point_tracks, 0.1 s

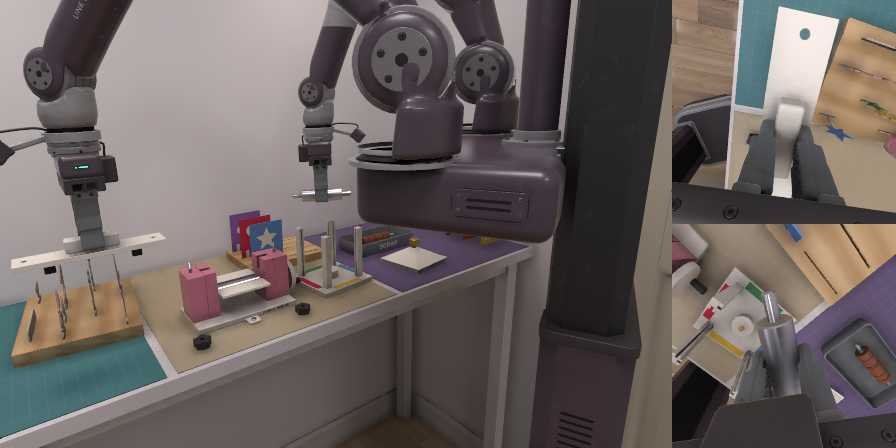R -33 -66 1001, 3 96 28, -6 -27 96, 27. L -354 20 637, 2 96 27, -58 -21 79, 19. Base. Camera 388, -3 -96 -27
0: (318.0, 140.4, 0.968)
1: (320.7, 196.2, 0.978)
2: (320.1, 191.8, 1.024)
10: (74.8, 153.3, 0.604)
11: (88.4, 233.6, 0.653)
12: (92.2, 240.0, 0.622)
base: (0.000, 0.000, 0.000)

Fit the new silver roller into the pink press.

0: (299.7, 142.4, 0.923)
1: (303.0, 199.4, 0.947)
2: (301.9, 197.4, 0.966)
10: (74.6, 153.1, 0.604)
11: (89.1, 234.9, 0.645)
12: (91.1, 238.2, 0.629)
